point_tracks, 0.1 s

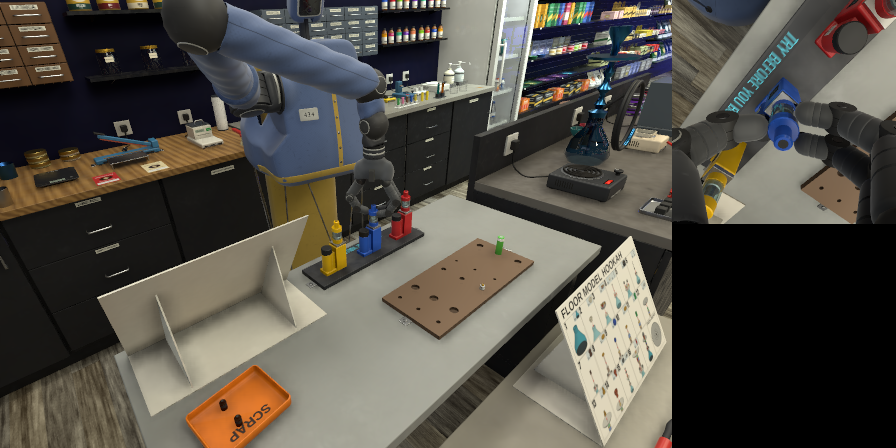R 112 -30 1098, 5 88 48, 97 6 -22, 22, tips 0 -25 159, 15 19 160, -15 20 159. Base. Camera 640, -5 -88 -48
0: (372.8, 174.8, 1.040)
1: (365.7, 212.4, 1.102)
2: (379.9, 213.2, 1.093)
3: (0.000, -0.025, 0.159)
4: (0.015, 0.019, 0.160)
5: (-0.015, 0.020, 0.159)
base: (0.000, 0.000, 0.000)

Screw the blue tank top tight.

0: (372.8, 175.1, 1.040)
1: (364.8, 214.1, 1.094)
2: (380.2, 212.2, 1.100)
3: (0.000, -0.028, 0.159)
4: (0.015, 0.021, 0.160)
5: (-0.015, 0.022, 0.159)
